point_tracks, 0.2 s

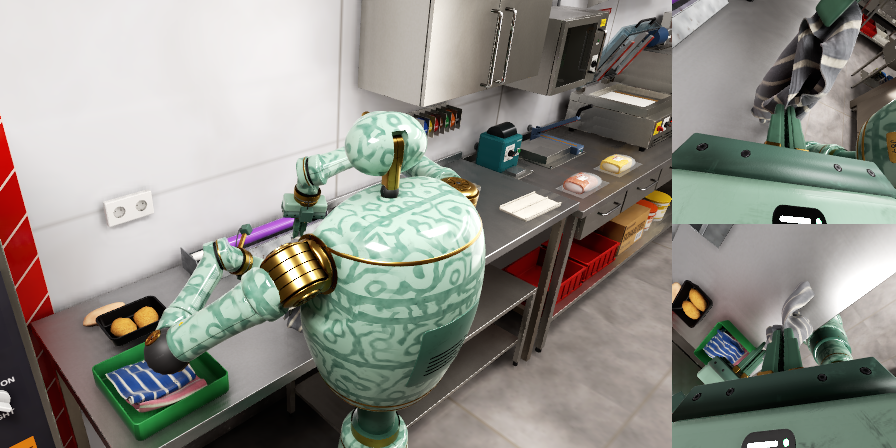R -103 26 1522, -21 76 62, 96 4 28, 4. L -166 128 1510, 55 25 79, 78 19 -60, 2. Base. Camera 1105, 3 -88 -48
0: (304.8, 198.1, 1.448)
1: (292.8, 232.5, 1.519)
2: (301.2, 232.8, 1.525)
10: (243.2, 261.9, 1.415)
11: (276.6, 271.6, 1.504)
12: (270.7, 269.6, 1.517)
base: (0.000, 0.000, 0.000)

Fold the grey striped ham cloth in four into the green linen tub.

0: (304.7, 194.7, 1.447)
1: (291.5, 227.9, 1.521)
2: (300.4, 229.0, 1.526)
10: (242.0, 253.9, 1.411)
11: (273.4, 266.7, 1.501)
12: (268.1, 264.1, 1.513)
